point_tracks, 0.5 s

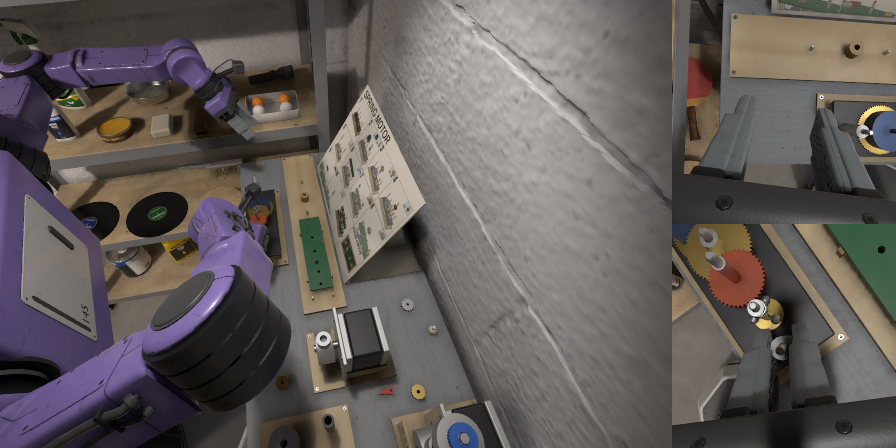R -182 37 775, 13 18 98, 97 18 -16, 15. L -232 -257 875, 52 50 70, 6 79 -61, 44. Base. Camera 721, -2 -61 -79
0: (236.8, 230.7, 0.658)
1: (251.5, 237.2, 0.778)
2: (265.1, 239.9, 0.772)
10: (213.8, 92.0, 0.792)
11: (247.3, 134.4, 0.856)
12: (249.7, 119.6, 0.895)
base: (0.000, 0.000, 0.000)

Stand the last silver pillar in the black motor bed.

0: (236.7, 231.2, 0.659)
1: (249.3, 237.2, 0.779)
2: (267.2, 240.7, 0.772)
10: (213.8, 92.0, 0.792)
11: (247.3, 134.4, 0.856)
12: (249.7, 119.7, 0.895)
